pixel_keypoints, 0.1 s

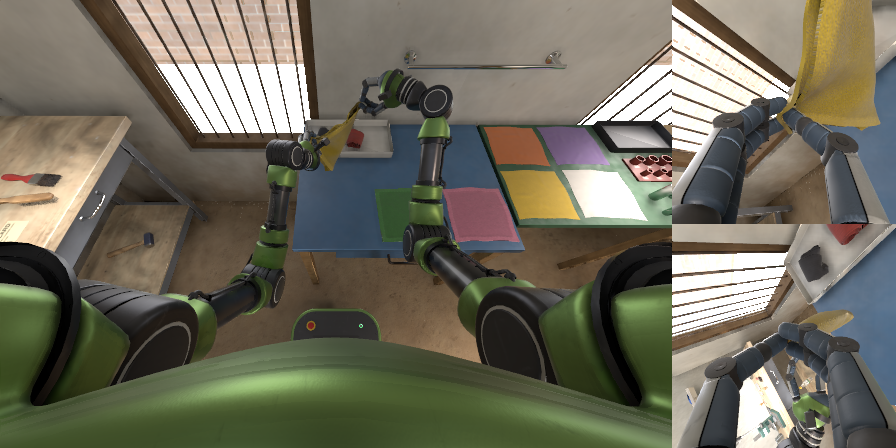R 86 -382 694, -57 -18 80, 47 73 50, 0, tips 0 -6 142, 12 3 144, -12 8 145. L -82 -293 779, 4 -71 71, 56 61 57, 0, tips 0 7 146, 12 -5 148, -12 -5 147. Base. Head 0 63. Camera 1575, 0 -45 -89

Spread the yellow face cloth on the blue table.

R560301515528315514531325513t500506498i500498499m500492497 L468393495476374500472362491t500483492i500513494m500513494 B500500500 E501500
